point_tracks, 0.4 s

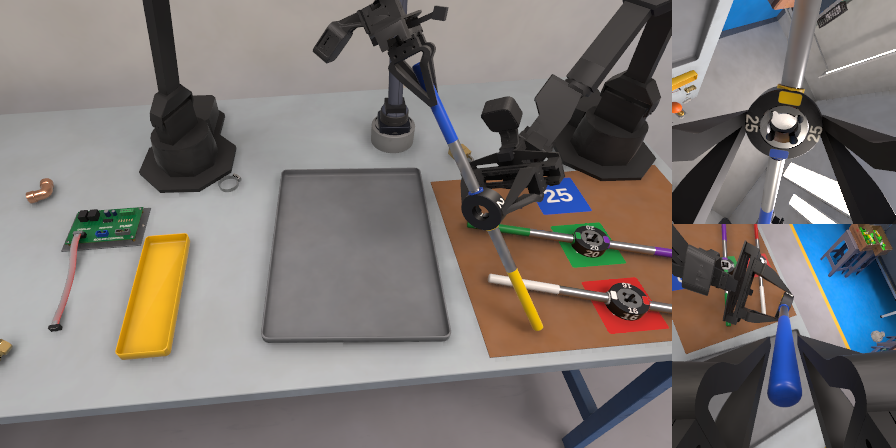R 124 -170 583, 45 85 28, -28 43 -86, 25. L 215 -25 630, -62 57 -55, 66 0 -75, 59. Camera 647, -2 -66 -75
0: (390.7, 7.2, 0.550)
1: (429.5, 92.9, 0.602)
2: (426.2, 98.9, 0.564)
10: (516.5, 164.4, 0.695)
11: (510.6, 204.6, 0.600)
12: (460.0, 206.4, 0.660)

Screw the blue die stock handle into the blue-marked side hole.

0: (391.0, 6.9, 0.548)
1: (416.2, 99.4, 0.612)
2: (442.9, 91.4, 0.548)
10: (516.5, 164.4, 0.695)
11: (507.1, 204.7, 0.604)
12: (462.9, 206.3, 0.656)
